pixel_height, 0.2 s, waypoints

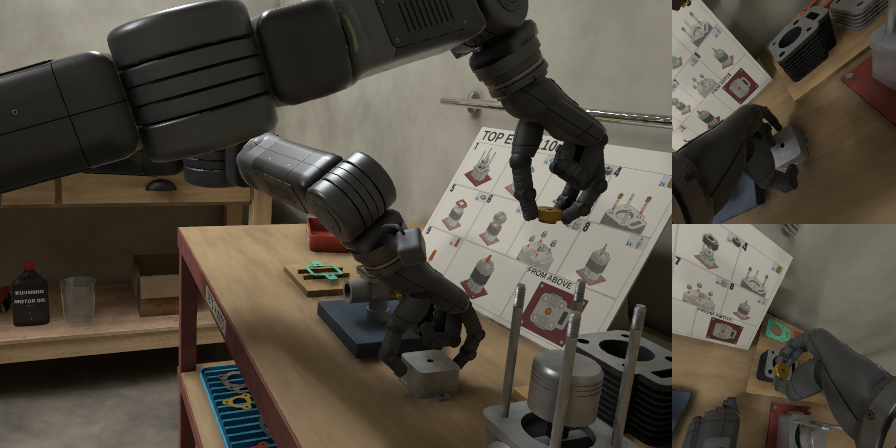R 233 117 642, 0 100 0, 100 0 10, 19, tips 14 29 124, 24 62 125, 6 64 125, -10 43 55, -22 42 51. L 125 307 641, 0 100 0, -93 0 -36, 39, tips 15 -10 115, 15 -84 116, 6 -44 74, -10 -40 66, -21 -39 59. Base. Camera 329, 1 22 97, 100 -6 0

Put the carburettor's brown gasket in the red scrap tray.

R547207212500500500485t502514496i499492497m500493498r500500500l500500500 L432338057500500500491t501492491i501508491m500500500r500500500l499500499 B500500500
